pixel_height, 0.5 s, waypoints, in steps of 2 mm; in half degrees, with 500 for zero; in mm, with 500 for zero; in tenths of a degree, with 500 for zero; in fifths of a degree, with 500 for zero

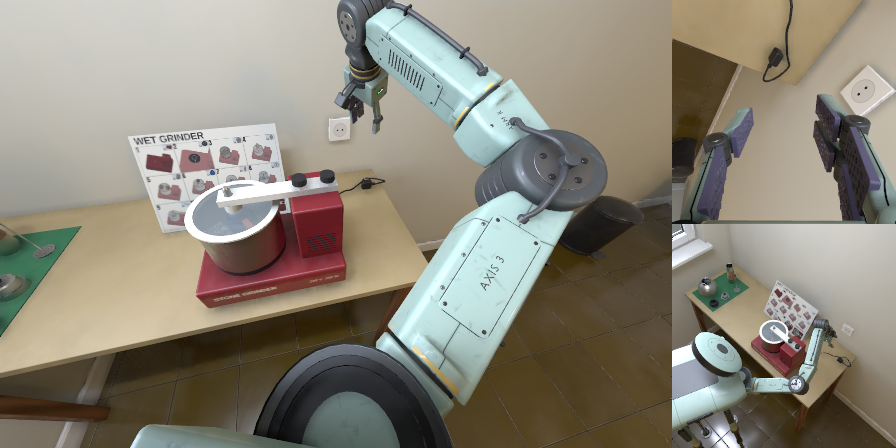R 82 251 614, 14 88 46, -70 -24 68, 57. Base. Head 8 47. Camera 1347, 0 73 68, 100 0 0

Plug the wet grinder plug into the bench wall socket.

R372147495522443478500 B500500500 E501500
